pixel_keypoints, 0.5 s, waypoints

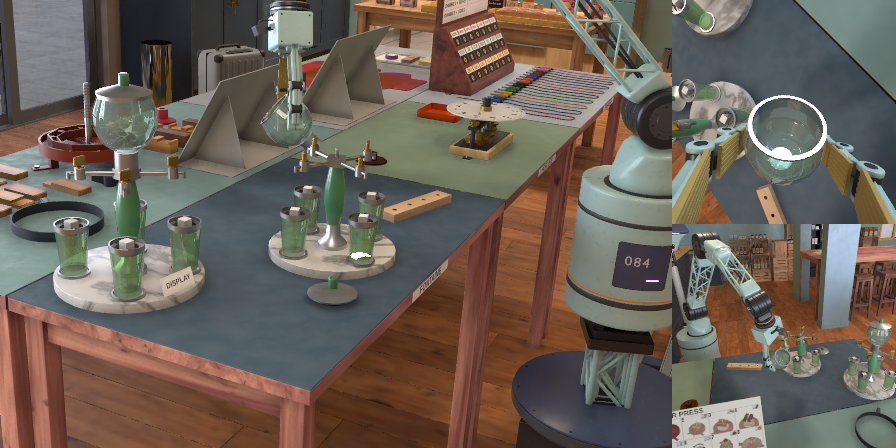R -105 -230 2058, -1 100 7, -25 -7 97, 106. Camera 738, 5 -93 -36

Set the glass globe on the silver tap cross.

R501237463509311456473319442
